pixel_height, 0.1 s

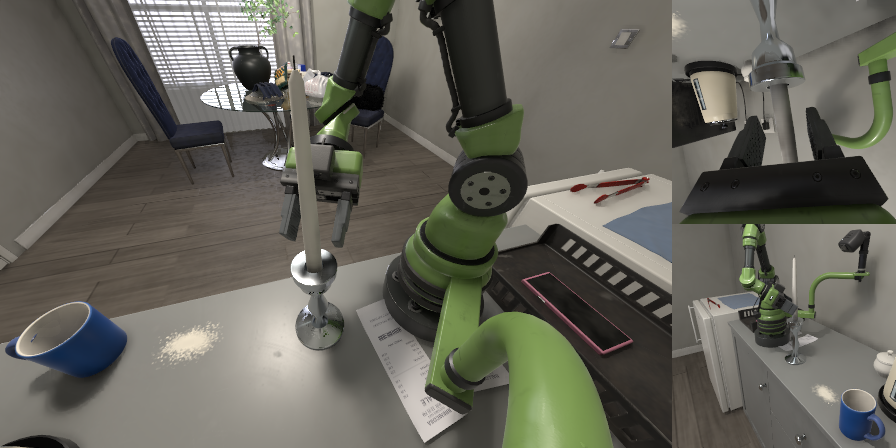R -28 190 203, -16 55 -82, 98 -1 -20, 52. Camera 415, 0 66 75, 100 0 0

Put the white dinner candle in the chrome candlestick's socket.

R314223231
